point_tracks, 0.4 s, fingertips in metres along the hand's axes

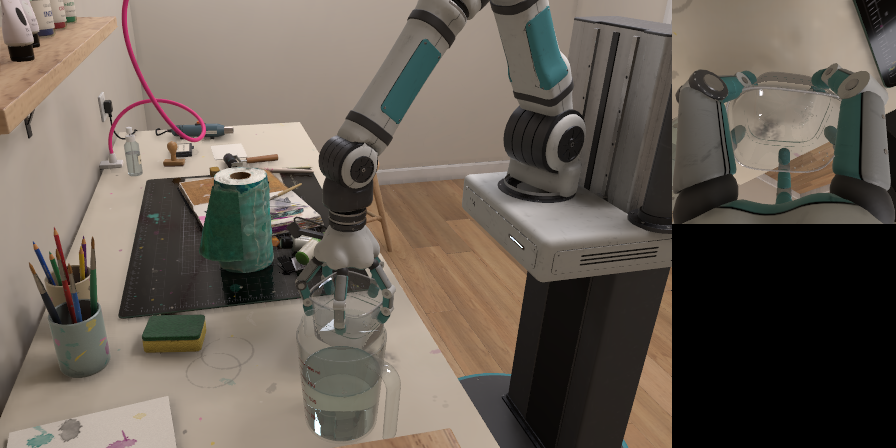R 17 135 982, 0 91 42, 99 -6 13, 111, tips 0 -61 147, 59 -19 147, 38 52 146, -38 52 147, -58 -19 147. Camera 602, 0 -91 -42
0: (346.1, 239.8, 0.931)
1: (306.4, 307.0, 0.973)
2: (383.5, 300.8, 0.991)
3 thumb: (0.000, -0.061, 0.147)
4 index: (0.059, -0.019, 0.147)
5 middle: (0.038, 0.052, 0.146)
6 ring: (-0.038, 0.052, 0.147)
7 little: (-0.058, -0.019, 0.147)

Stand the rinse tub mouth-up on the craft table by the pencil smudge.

0: (346.7, 241.9, 0.932)
1: (311.4, 308.4, 0.976)
2: (379.6, 303.0, 0.991)
3 thumb: (0.000, -0.053, 0.147)
4 index: (0.042, -0.013, 0.145)
5 middle: (0.027, 0.036, 0.145)
6 ring: (-0.027, 0.037, 0.145)
7 little: (-0.041, -0.013, 0.145)
